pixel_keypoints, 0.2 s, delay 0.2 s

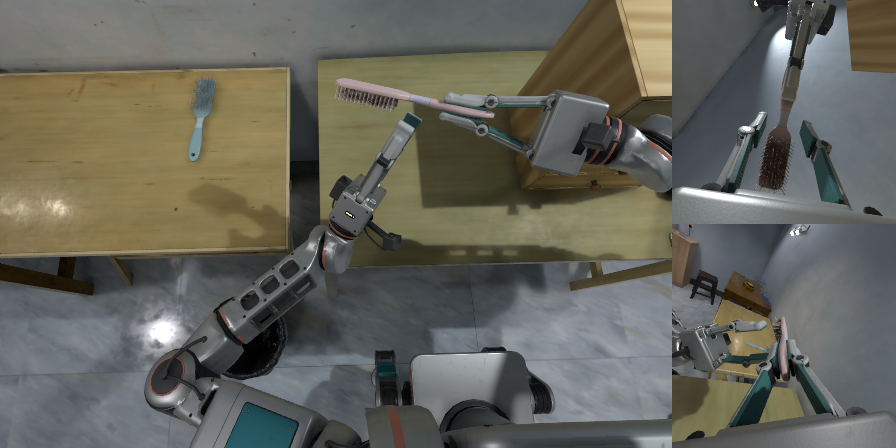R 170 -166 568, -93 -29 23, 16 -87 -48, 10. L 105 -143 605, 44 -73 -53, 34 -41 85, 55. Camera 1649, 0 -27 -96

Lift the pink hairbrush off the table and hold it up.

R703356500615337496619315503 L544429471588328470580340466
